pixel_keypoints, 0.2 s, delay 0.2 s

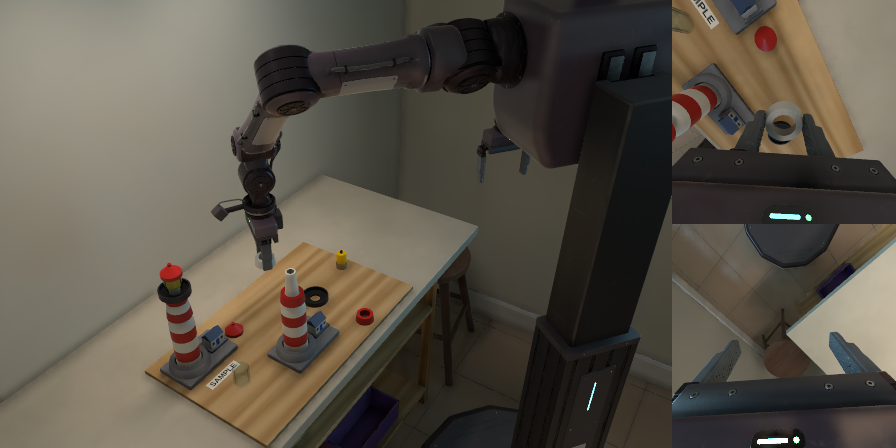R 419 -129 1613, 2 83 56, -95 18 -23, 110. L -159 75 1421, 1 83 56, -33 -52 79, 45. Base. Camera 1021, -2 -83 -56

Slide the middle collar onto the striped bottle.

R670358500686416500641429500 L428449447429512448436533450 B500500500
